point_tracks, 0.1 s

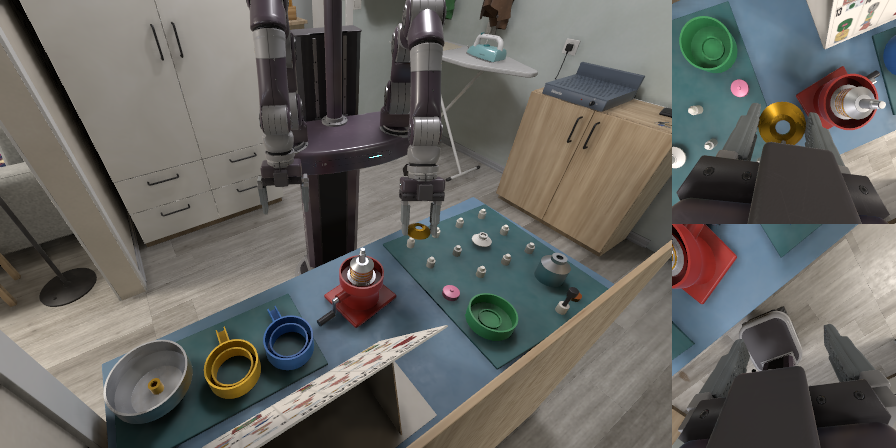R -131 -45 882, 2 85 52, -100 6 -6, 94. L 198 13 806, 1 96 27, -100 0 4, 57. Base. Camera 740, -1 -77 -64
0: (280.0, 162.4, 0.819)
1: (306.8, 204.5, 0.885)
2: (262.9, 207.1, 0.879)
10: (421.1, 178.0, 0.774)
11: (402.0, 228.3, 0.807)
12: (434.3, 228.3, 0.804)
base: (0.000, 0.000, 0.000)

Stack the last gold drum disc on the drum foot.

10: (399.8, 181.0, 0.756)
11: (379.0, 230.8, 0.793)
12: (410.4, 233.5, 0.784)
